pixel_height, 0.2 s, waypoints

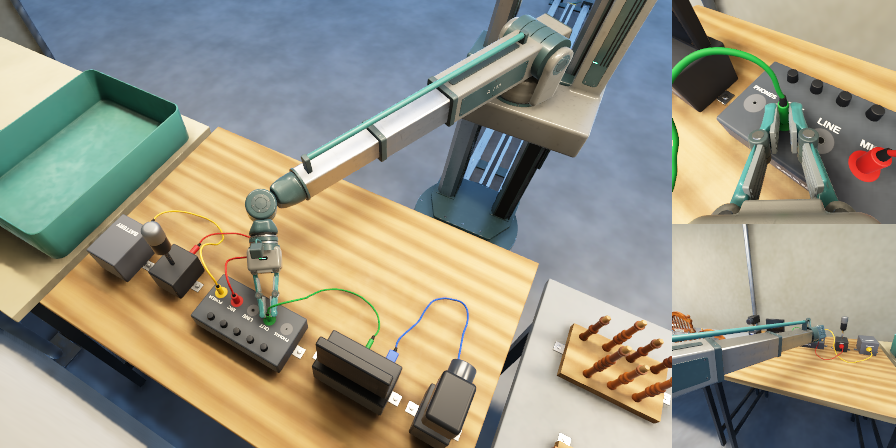R -154 883 381, 9 42 -90, -100 1 -10, 9. Base. Camera 954, -1 83 56, 100 1 0

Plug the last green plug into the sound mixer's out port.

R267309072500500500517 B500500500
